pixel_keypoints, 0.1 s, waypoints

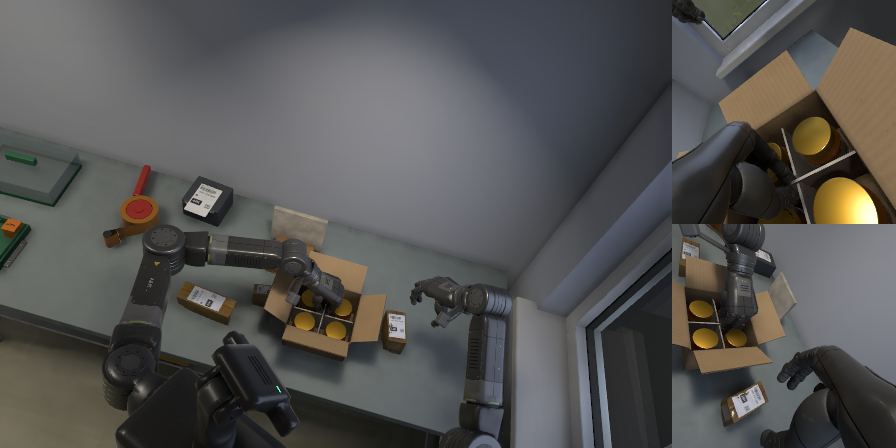R 218 211 1335, -16 61 77, -52 -72 46, 55, tips 15 12 125, 24 82 126, 6 82 126, -10 40 66, -21 39 59. L -27 235 1488, -12 64 76, -98 -17 -1, 0, tips 15 -34 125, 17 -50 125, 7 -45 63, -10 -43 56, -22 -42 50. Base. Camera 1387, 16 -61 -77

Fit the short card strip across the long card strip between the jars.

R603589500599648499578608501t500500500i500500500m500500500r500501499l500500500 L494592500483626500495629500t500507499i497482501m500501506r500500503l501503503 B500500500
